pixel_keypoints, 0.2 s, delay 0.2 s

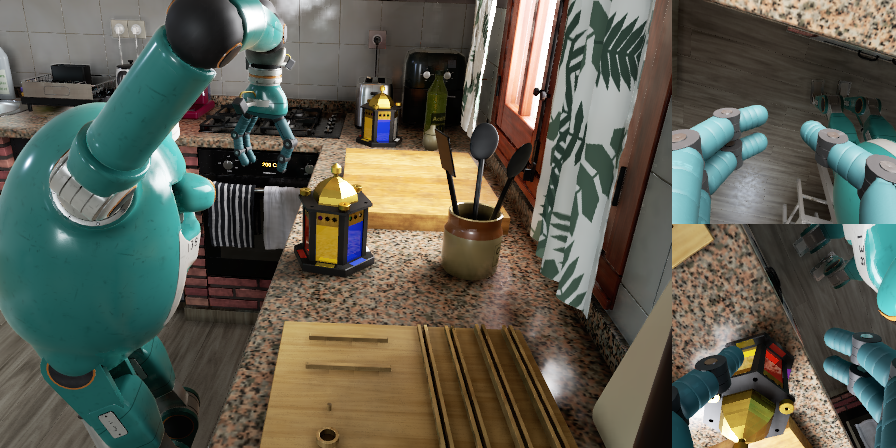R -138 -122 1057, -6 91 41, -88 -24 40, 59, tips 0 -39 145, 12 37 146, -12 38 146. L -190 -301 1440, -3 92 40, 13 40 -91, 24, tips 0 21 146, 12 -20 146, -12 -20 147. Base. Camera 580, 3 -92 -40

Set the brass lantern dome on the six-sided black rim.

done
